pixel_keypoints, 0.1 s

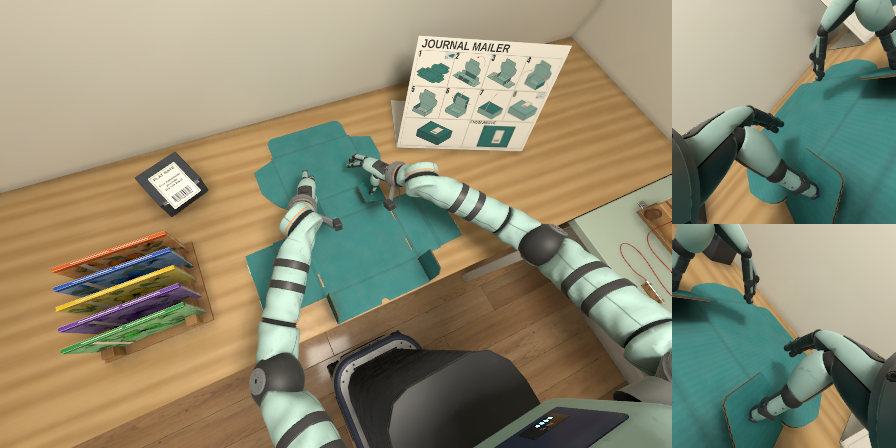R 69 -128 836, -32 23 92, -63 -78 -3, 81, tips 15 -10 103, 18 89 104, 3 90 105. L -68 -76 801, -1 11 99, 7 99 -11, 81, tips 14 11 103, 18 -89 104, 3 -90 105. Base. Camera 774, 9 -37 -93

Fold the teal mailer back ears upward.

R534416521530458522506420520t499500499i500500500m500500500 L479445535478487530479434529t500500500i500500500 B500500500
